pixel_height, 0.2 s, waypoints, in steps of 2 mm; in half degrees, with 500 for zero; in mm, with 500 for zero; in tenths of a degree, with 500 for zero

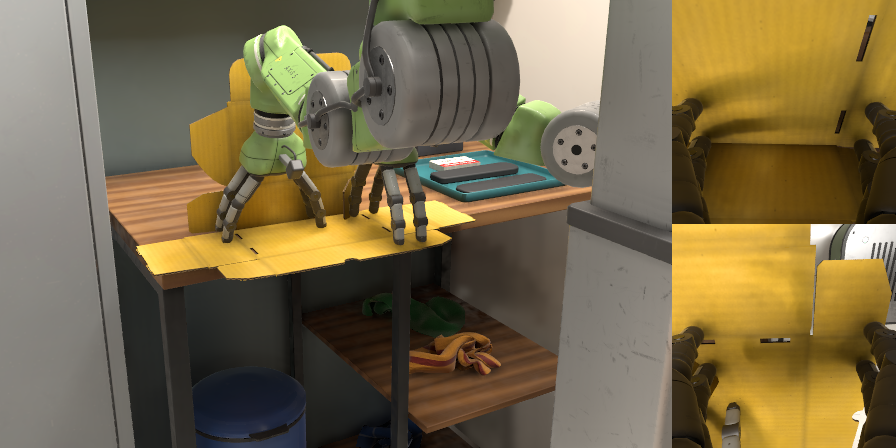R 71 362 1105, -3 100 -1, 42 0 -91, 126, tips 18 -74 147, 18 74 147, -18 74 147, -18 -72 147. L -103 365 1110, -8 98 17, -91 0 -42, 126, tips 19 75 146, 18 -75 146, -18 -75 147, -18 73 147. Base. Camera 1183, 0 32 95, 100 1 0

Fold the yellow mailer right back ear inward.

R374219410500500500500t500499500i500500500m500500500 L270225406500500500492t501498501i500503501m500501500r500500500 B499499500
